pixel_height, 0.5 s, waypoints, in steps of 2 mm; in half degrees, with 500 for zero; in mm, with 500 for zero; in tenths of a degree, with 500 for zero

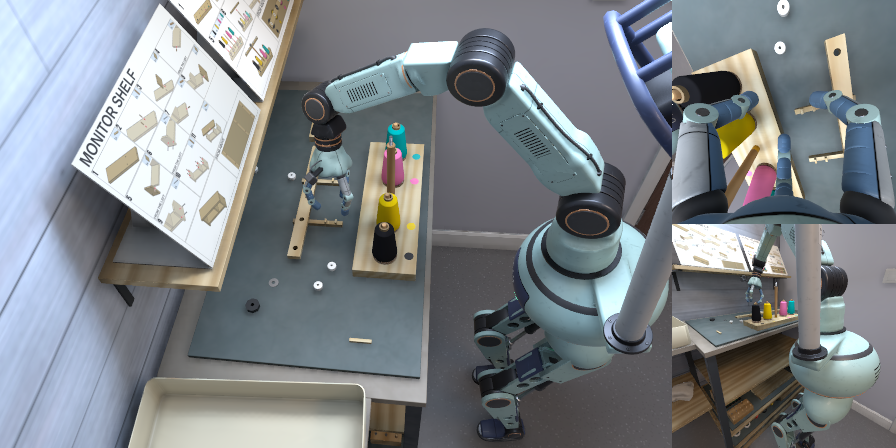R -82 1040 870, 2 96 -29, -56 25 79, 66, tips 0 -41 147, 35 21 147, -36 21 146. Base. Camera 2053, -6 79 61, 100 8 0

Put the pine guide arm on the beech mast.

R310191487523441525499t500500500i500500500m500500500 B500500500
